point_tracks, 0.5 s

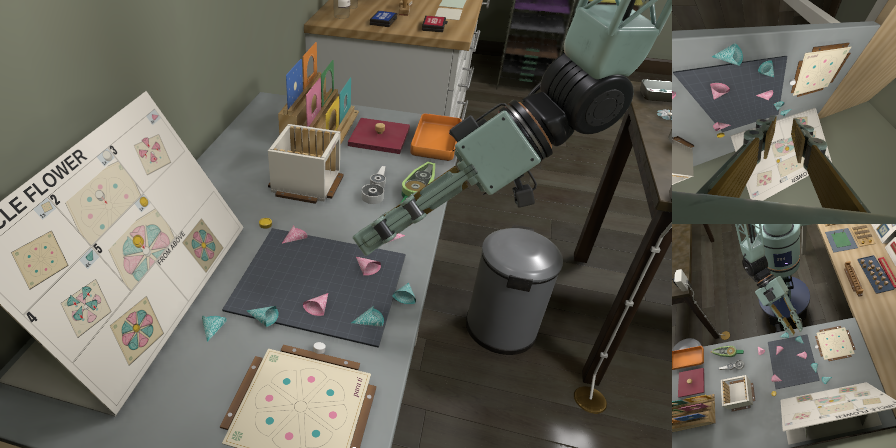R 57 16 799, -79 56 25, -22 13 -97, 32. Camera 666, 1 -78 -62
0: (443.2, 186.5, 0.769)
1: (376.4, 231.3, 0.824)
2: (371.2, 236.6, 0.774)

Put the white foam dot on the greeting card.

0: (400.8, 241.2, 0.799)
1: (331.8, 286.8, 0.816)
2: (346.0, 305.2, 0.773)
